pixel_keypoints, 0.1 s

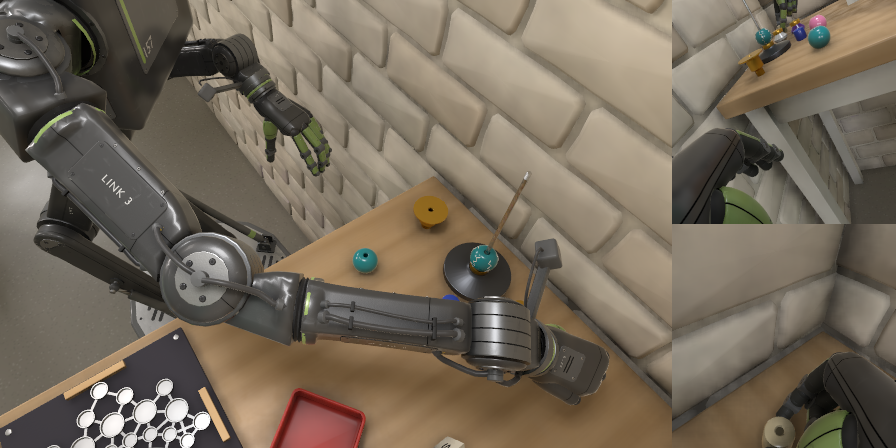R 302 165 637, 22 13 97, 88 40 -25, 12, tips 15 28 124, 15 65 125, 7 45 63, -10 42 56, -22 42 51. L -84 -120 918, 12 78 61, -82 -27 50, 96, tips 15 12 123, 21 -106 124, 4 -106 125, -13 -107 122, -28 -104 102. Base. Camera 1553, 1 -56 -83

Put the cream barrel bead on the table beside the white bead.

R744699501712674498726685503t501510498i502490498m500500500r500499501l500500500 L445322500 B500500500
